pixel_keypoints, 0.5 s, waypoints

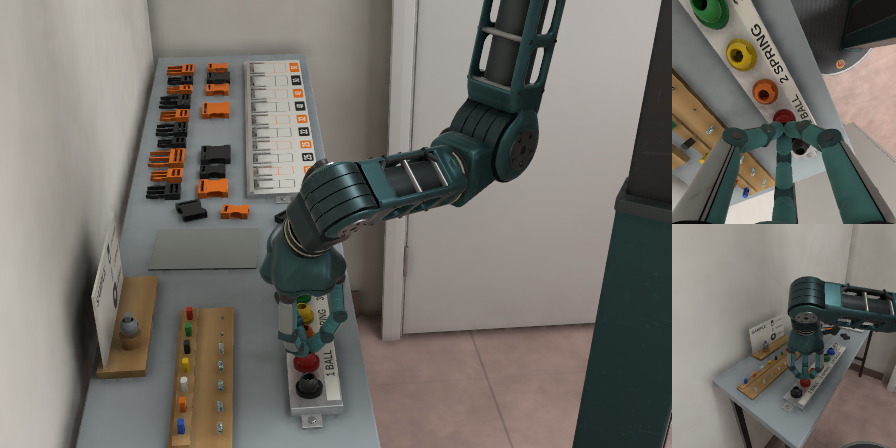R -38 144 1102, 0 86 51, 58 42 -70, 2, tips 0 -10 152, 8 5 153, -8 5 152. Base. Camera 738, 0 -86 -51

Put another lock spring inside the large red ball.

R464548500460662502474681497t500494500i505503500m495503500 B500500500
